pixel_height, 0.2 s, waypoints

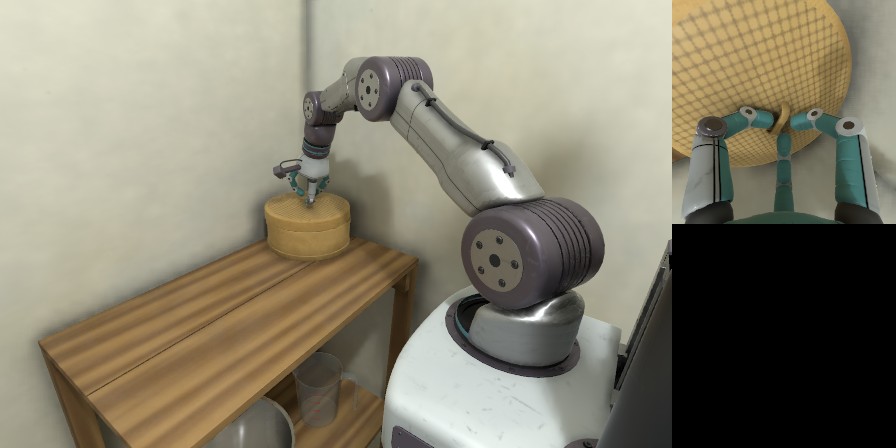R -61 317 864, -17 93 32, -13 -34 93, 19, tips 0 -19 113, 13 7 112, -14 8 111. Camera 429, 1 41 91, 100 -2 0

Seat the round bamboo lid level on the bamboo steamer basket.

R307177160500500500538t500484502i517510503m483510503
